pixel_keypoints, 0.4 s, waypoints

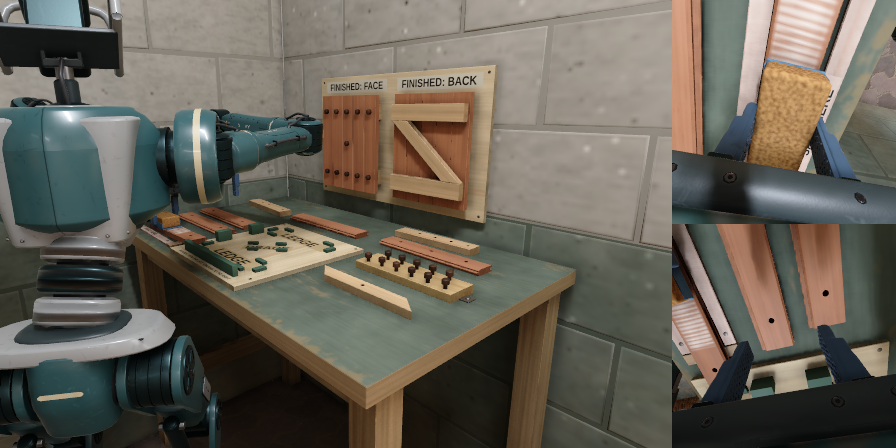R -329 -90 1313, 0 97 26, 77 -17 62, 66. L -503 -16 1318, 1 97 26, -76 17 -63, 51. Base. Camera 361, -1 -97 -26

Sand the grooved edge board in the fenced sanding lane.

R385391501374456501401450500 L320431523314493526334488520 B500500500
